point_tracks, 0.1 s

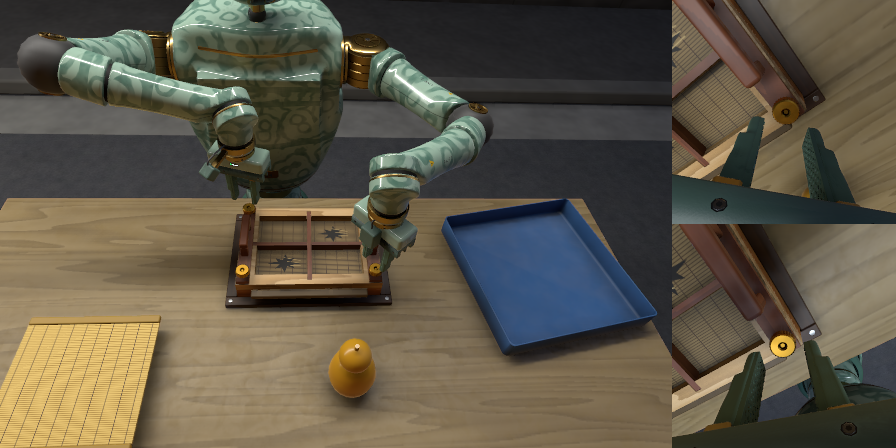R -192 -61 936, -4 65 76, -97 -22 13, 35. L 77 64 847, -6 65 76, 69 58 -44, 35. Base. Camera 800, 5 -65 -76
0: (237.2, 150.3, 0.845)
1: (256.5, 197.1, 0.932)
2: (232.1, 191.6, 0.939)
10: (384.9, 215.0, 0.756)
11: (386.1, 265.5, 0.835)
12: (365.2, 248.0, 0.859)
base: (0.000, 0.000, 0.000)

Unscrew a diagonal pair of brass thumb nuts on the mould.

0: (237.6, 151.3, 0.847)
1: (256.2, 198.7, 0.933)
2: (232.9, 191.6, 0.944)
10: (385.2, 215.9, 0.759)
11: (385.5, 266.7, 0.836)
12: (366.4, 248.0, 0.863)
